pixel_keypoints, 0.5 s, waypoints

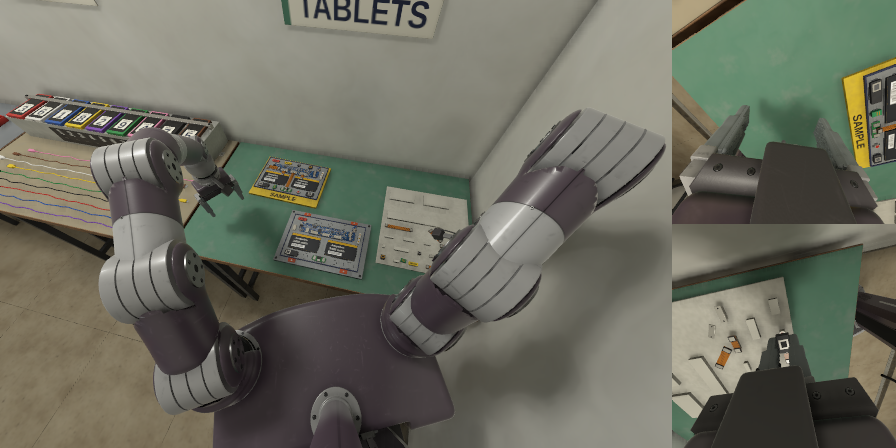R 343 125 709, 0 53 85, -24 83 -51, 17. L -363 -68 791, 0 52 86, 75 -57 34, 94. Base. Camera 725, 0 -52 -85

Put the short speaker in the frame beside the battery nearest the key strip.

R565509541556532532555544539 L374431500 B500500500
